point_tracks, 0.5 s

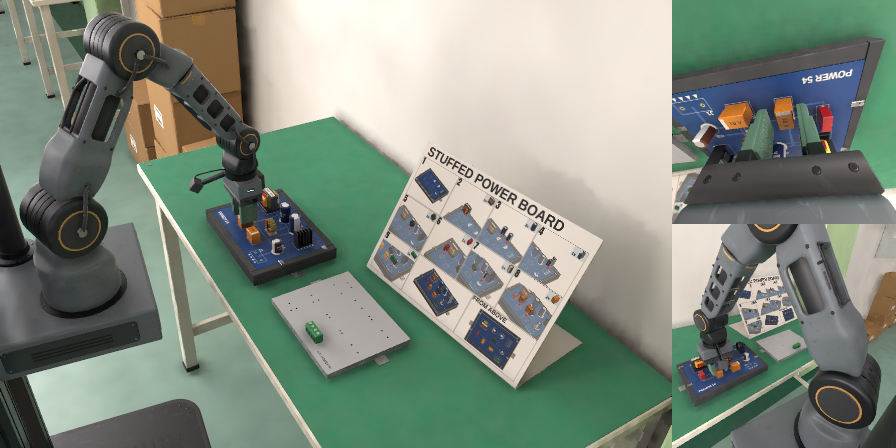R -206 -26 1481, -1 81 58, -50 -51 70, 31. Base. Camera 1703, 1 -82 -58
0: (239.6, 165.9, 1.411)
1: (248.4, 217.3, 1.463)
2: (239.2, 206.1, 1.499)
base: (0.000, 0.000, 0.000)

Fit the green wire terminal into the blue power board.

0: (249.6, 171.0, 1.349)
1: (260.5, 223.0, 1.405)
2: (246.3, 214.3, 1.431)
